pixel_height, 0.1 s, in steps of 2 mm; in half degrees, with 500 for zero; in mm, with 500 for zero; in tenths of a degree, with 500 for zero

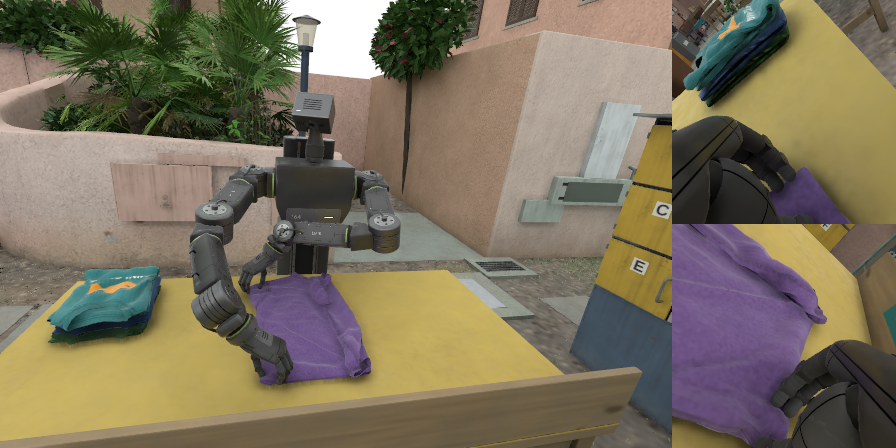R -99 531 552, 2 100 1, 100 -2 7, 25, tips 13 21 104, 18 58 106, 4 58 105, -10 58 102, -23 60 92. L -218 531 896, -2 100 0, 89 2 46, 28, tips 13 -19 104, 18 -59 105, 3 -60 105, -10 -60 102, -23 -62 92. Base. Camera 1329, 2 32 95, 100 -7 0

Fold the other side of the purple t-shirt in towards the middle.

R270372397500500500501t500500500i500501499m500500500r500501500l500500500 L253287397t500500500i500500500m500500499r500500500l500500500 B500500500
